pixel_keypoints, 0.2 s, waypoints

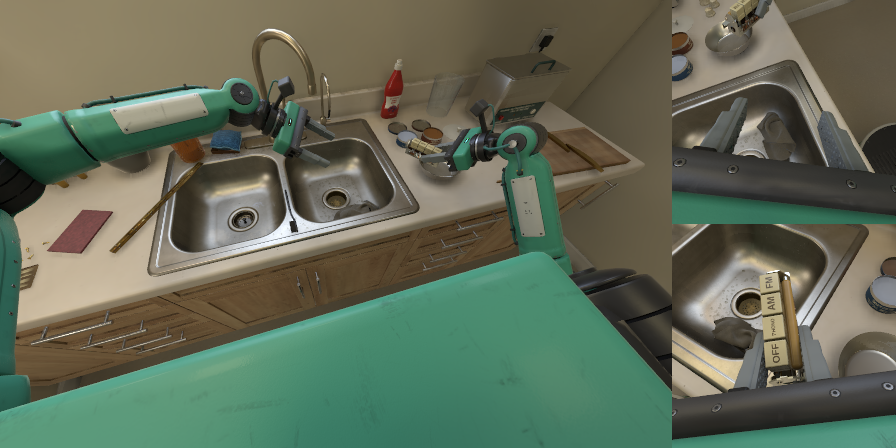R 266 -198 635, -58 -12 80, 59 -74 32, 28. L -23 -186 555, 84 29 47, -15 94 -30, 70. Camera 1504, 0 -55 -83

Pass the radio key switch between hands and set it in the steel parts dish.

R641384534597394543601389529 L443350499486410499492365499
